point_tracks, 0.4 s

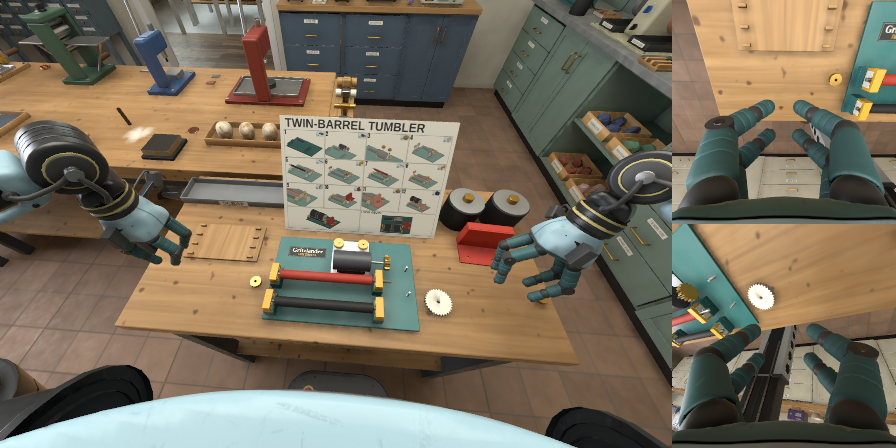R 330 101 445, -32 72 61, 88 47 -10, 46, tips 19 -32 131, 19 31 131, -19 31 131, -19 -31 131. L -318 52 464, 0 58 81, 100 6 -4, 18, tips 18 17 131, 19 -17 131, -19 -17 131, -19 18 131. Base. Camera 583, 0 -58 -81
0: (575.7, 232.2, 0.372)
1: (498.0, 269.3, 0.448)
2: (532.5, 287.2, 0.442)
3: (0.019, -0.032, 0.131)
4: (0.019, 0.031, 0.131)
5: (-0.019, 0.031, 0.131)
6: (-0.019, -0.031, 0.131)
10: (123.9, 210.6, 0.367)
11: (178.1, 250.6, 0.463)
12: (158.7, 249.4, 0.465)
13: (0.018, 0.017, 0.131)
14: (0.019, -0.017, 0.131)
15: (-0.019, -0.017, 0.131)
16: (-0.019, 0.018, 0.131)
base: (0.000, 0.000, 0.000)

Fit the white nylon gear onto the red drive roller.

0: (565.5, 234.9, 0.390)
1: (488.6, 265.0, 0.471)
2: (521.6, 295.7, 0.435)
3: (0.019, -0.034, 0.131)
4: (0.019, 0.034, 0.131)
5: (-0.019, 0.034, 0.131)
6: (-0.019, -0.033, 0.131)
10: (123.8, 210.9, 0.366)
11: (177.9, 250.9, 0.463)
12: (158.6, 249.7, 0.465)
